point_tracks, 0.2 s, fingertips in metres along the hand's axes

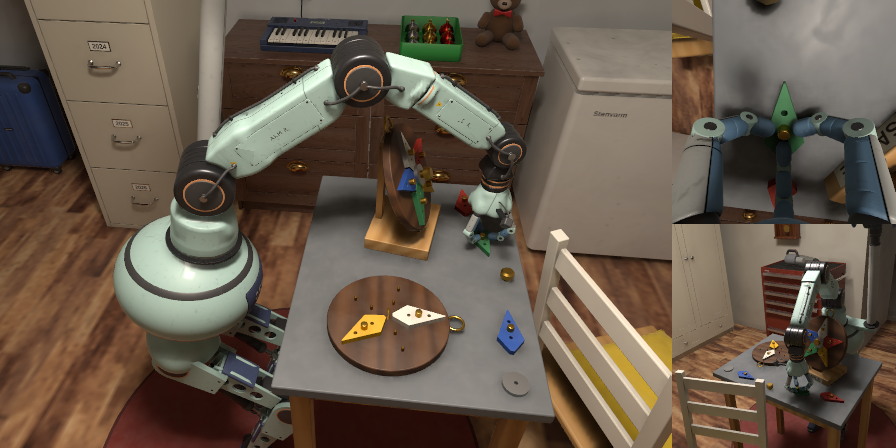R 345 31 1233, 0 77 64, -93 -24 29, 23, tips 0 -20 132, 17 10 132, -17 9 132. Base. Camera 828, 0 -77 -64
0: (490.6, 195.1, 1.157)
1: (490.2, 238.2, 1.227)
2: (472.0, 233.8, 1.239)
3 thumb: (0.000, -0.020, 0.132)
4 index: (0.017, 0.010, 0.132)
5 middle: (-0.017, 0.009, 0.132)
base: (0.000, 0.000, 0.000)

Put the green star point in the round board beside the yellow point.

0: (490.1, 196.6, 1.159)
1: (490.0, 239.5, 1.230)
2: (471.7, 235.1, 1.242)
4 index: (0.017, 0.009, 0.132)
